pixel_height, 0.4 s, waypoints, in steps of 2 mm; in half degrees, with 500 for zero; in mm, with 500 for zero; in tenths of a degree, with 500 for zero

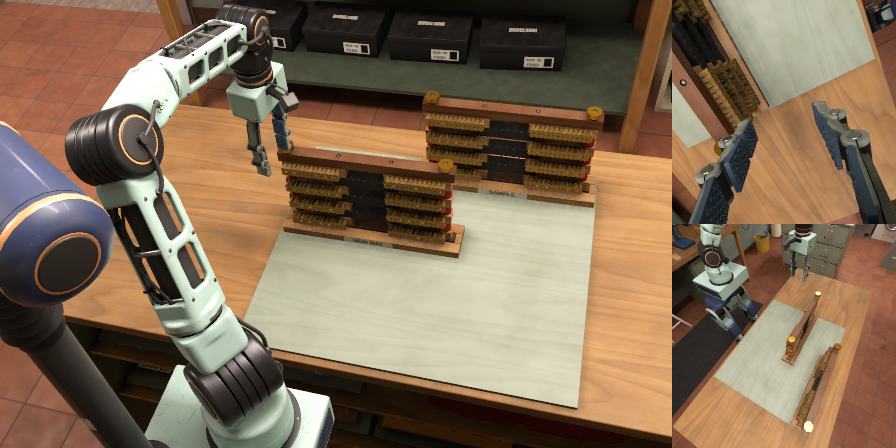R -224 964 1003, 0 100 1, -46 1 -89, 60. Base. Camera 2131, -8 76 65, 99 11 0

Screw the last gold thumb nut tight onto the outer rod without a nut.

R271156585499500500500 B500500500
